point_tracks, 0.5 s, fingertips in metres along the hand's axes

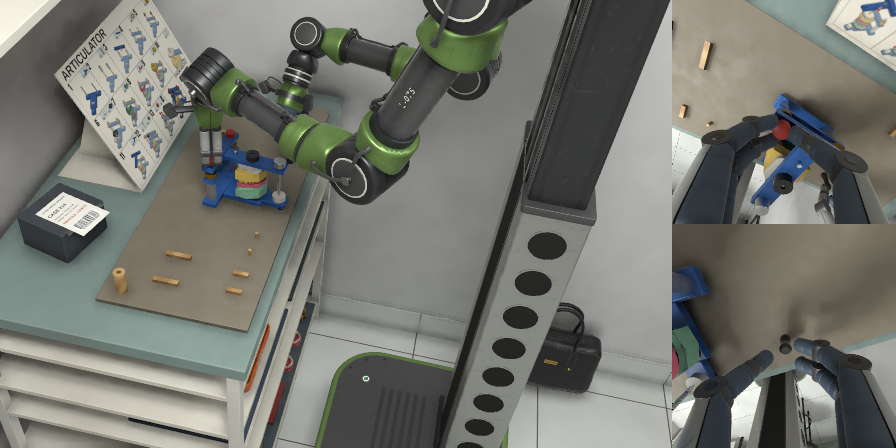R -101 -182 1679, -8 73 68, 45 -58 68, 22, tips 0 -20 145, 12 19 146, -12 19 147. L -251 -138 1514, -8 75 66, -19 -66 72, 10, tips 0 14 144, 12 -15 146, -12 -13 146. Base. Camera 1947, 8 -73 -68
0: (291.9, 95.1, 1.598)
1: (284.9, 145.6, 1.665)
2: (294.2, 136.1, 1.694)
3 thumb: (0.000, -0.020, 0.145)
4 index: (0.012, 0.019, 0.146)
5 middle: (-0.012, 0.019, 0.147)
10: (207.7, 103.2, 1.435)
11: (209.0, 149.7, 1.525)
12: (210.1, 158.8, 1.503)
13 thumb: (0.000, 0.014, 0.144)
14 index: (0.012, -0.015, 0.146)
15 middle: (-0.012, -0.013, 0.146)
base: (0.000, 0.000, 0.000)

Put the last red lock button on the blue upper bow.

0: (291.8, 95.1, 1.598)
1: (284.9, 145.7, 1.665)
2: (294.2, 136.1, 1.694)
3 thumb: (0.000, -0.021, 0.145)
4 index: (0.012, 0.019, 0.147)
10: (207.7, 103.4, 1.435)
11: (208.9, 148.8, 1.528)
12: (210.2, 160.0, 1.501)
13 thumb: (0.000, 0.018, 0.145)
14 index: (0.012, -0.019, 0.146)
15 middle: (-0.012, -0.017, 0.146)
